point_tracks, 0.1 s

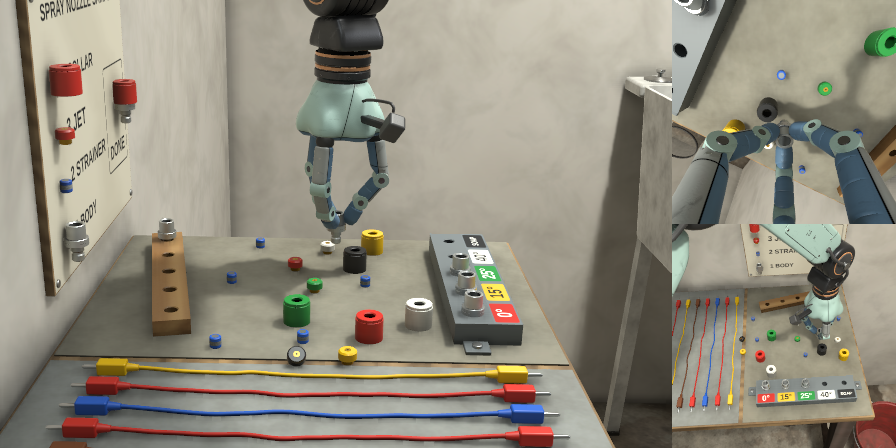R 1 -13 957, -4 94 33, -100 0 -10, 12, tips 0 -14 146, 13 7 146, -12 7 146. Camera 373, 2 -94 -33
0: (340.2, 105.2, 0.918)
1: (350.6, 211.4, 0.959)
2: (321.7, 211.2, 0.956)
3: (0.000, -0.014, 0.146)
4: (0.013, 0.007, 0.146)
5: (-0.012, 0.007, 0.146)

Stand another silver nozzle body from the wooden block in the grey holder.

0: (388.8, 104.1, 0.918)
1: (392.8, 210.5, 0.957)
2: (375.0, 210.5, 0.956)
3: (0.000, -0.005, 0.142)
4: (0.002, 0.001, 0.140)
5: (-0.003, 0.001, 0.141)
